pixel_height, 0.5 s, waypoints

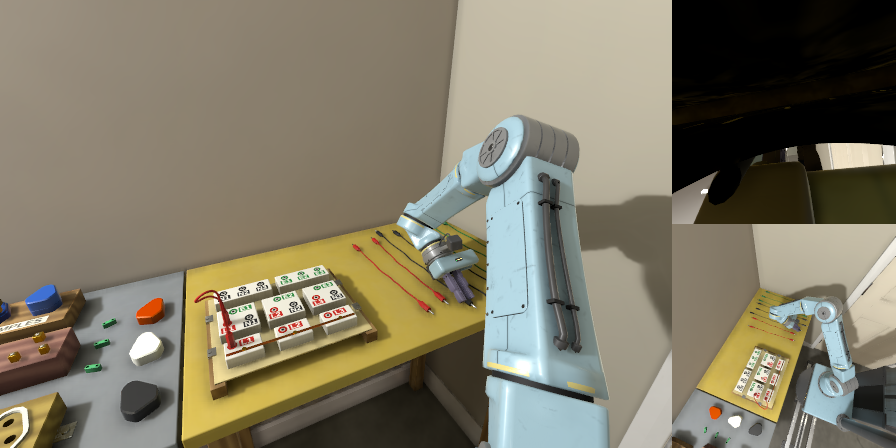R 249 412 529, 33 56 -76, 92 0 40, 10. Camera 426, -2 41 91, 100 4 0

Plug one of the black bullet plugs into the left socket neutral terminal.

R442261089521485511490
